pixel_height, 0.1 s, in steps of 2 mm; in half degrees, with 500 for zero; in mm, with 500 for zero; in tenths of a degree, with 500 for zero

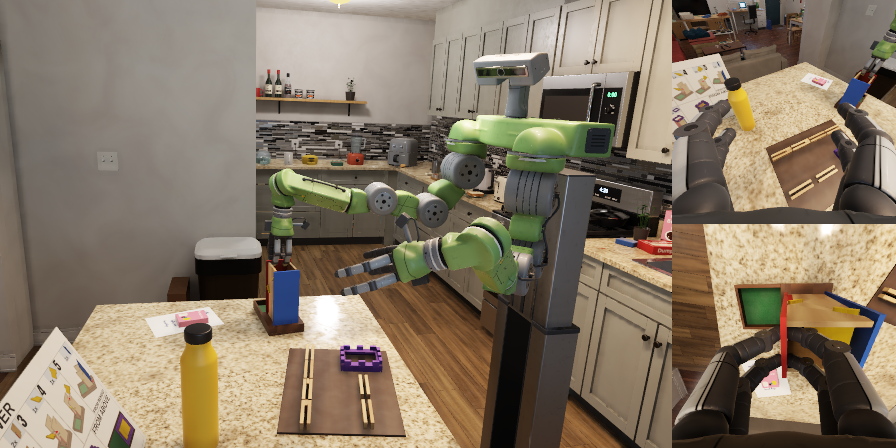R -163 505 1525, -6 100 0, 37 3 -93, 0, tips 19 -7 145, 18 8 146, -18 7 146, -18 -7 145. L 60 331 955, -83 38 40, 43 0 90, 120, tips 19 68 147, 18 -68 147, -18 -68 147, -18 68 147. Base. Camera 1620, 1 24 97, 100 -4 0

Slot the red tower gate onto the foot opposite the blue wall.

R278264553501500500500t500531479i500455464m500456463r500542467 L358271644500500500499t500500500i500500500m500500500r500500500 B500500500
